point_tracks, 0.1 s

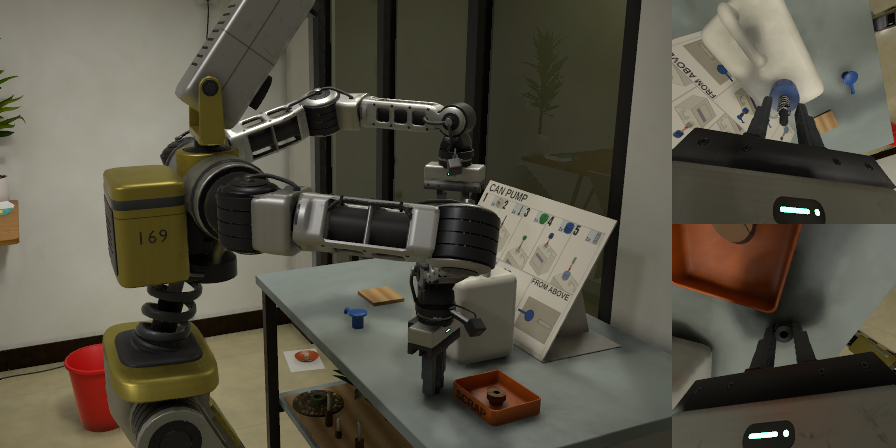R 170 280 1271, 1 97 26, -56 22 -80, 24. L 233 1 1445, 1 97 26, -92 -9 38, 33. Base. Camera 612, -1 -97 -26
0: (434.3, 318.8, 1.240)
1: (437.8, 377.8, 1.289)
2: (426.5, 387.7, 1.254)
10: (454.0, 164.2, 1.414)
11: (438.9, 222.5, 1.455)
12: (465.0, 225.0, 1.435)
base: (0.000, 0.000, 0.000)

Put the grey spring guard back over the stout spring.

0: (434.4, 314.0, 1.238)
1: (436.7, 374.3, 1.283)
2: (427.9, 381.9, 1.255)
10: (454.5, 150.0, 1.407)
11: (439.3, 208.9, 1.448)
12: (465.6, 211.3, 1.428)
